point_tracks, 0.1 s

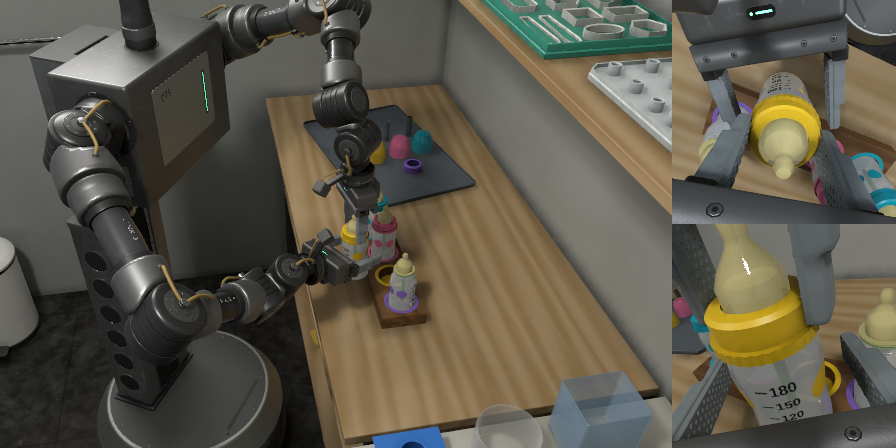R 50 53 1427, 72 -24 65, 68 45 -58, 88. L 40 10 1384, -1 79 61, -35 -57 74, 52. Base. Camera 1855, 1 -80 -61
0: (317.2, 263.7, 1.349)
1: (341.2, 236.2, 1.459)
2: (376.4, 260.0, 1.396)
10: (355.8, 179.7, 1.311)
11: (348.0, 218.0, 1.410)
12: (360.8, 237.9, 1.357)
base: (0.000, 0.000, 0.000)

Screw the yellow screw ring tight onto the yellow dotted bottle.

0: (315.7, 264.6, 1.347)
1: (339.6, 237.0, 1.456)
2: (374.9, 260.7, 1.394)
10: (356.0, 179.5, 1.310)
11: (348.2, 219.1, 1.406)
12: (361.0, 236.3, 1.360)
